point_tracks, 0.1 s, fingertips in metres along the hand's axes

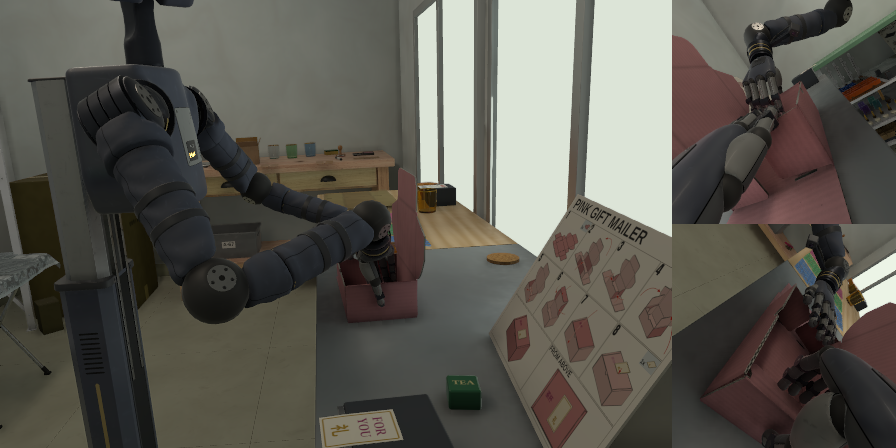R 87 146 1090, 26 92 31, -10 -29 95, 45, tips 15 19 124, 21 78 125, 4 80 125, -12 77 122, -27 79 109. L 61 141 1297, 5 94 -35, -15 35 92, 27, tips 48 -106 74, 27 -144 97, 4 -153 102, -18 -145 98, -40 -123 85. Base. Camera 442, -6 -97 -22
0: (363.1, 241.0, 1.053)
1: (379.7, 300.0, 1.059)
2: (374.3, 286.8, 1.121)
3 thumb: (0.015, 0.019, 0.124)
4 index: (0.021, 0.078, 0.125)
5 middle: (0.004, 0.080, 0.125)
6 ring: (-0.012, 0.077, 0.122)
7 little: (-0.027, 0.079, 0.109)
10: (356.1, 234.3, 1.338)
11: (357.6, 282.4, 1.318)
12: (361.4, 277.6, 1.275)
13 thumb: (0.048, -0.106, 0.074)
14 index: (0.027, -0.144, 0.097)
15 middle: (0.004, -0.153, 0.102)
16 ring: (-0.018, -0.145, 0.098)
17 little: (-0.040, -0.123, 0.085)
base: (0.000, 0.000, 0.000)

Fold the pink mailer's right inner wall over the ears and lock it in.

0: (362.9, 245.9, 1.065)
1: (379.4, 304.7, 1.060)
2: (375.2, 295.5, 1.117)
3 thumb: (0.015, 0.024, 0.124)
4 index: (0.021, 0.075, 0.125)
5 middle: (0.004, 0.077, 0.125)
6 ring: (-0.012, 0.073, 0.122)
7 little: (-0.027, 0.076, 0.109)
10: (356.3, 237.3, 1.339)
11: (357.1, 285.5, 1.322)
12: (361.1, 280.8, 1.276)
13 thumb: (0.051, -0.104, 0.077)
15 middle: (0.005, -0.153, 0.102)
16 ring: (-0.018, -0.145, 0.097)
17 little: (-0.040, -0.121, 0.087)
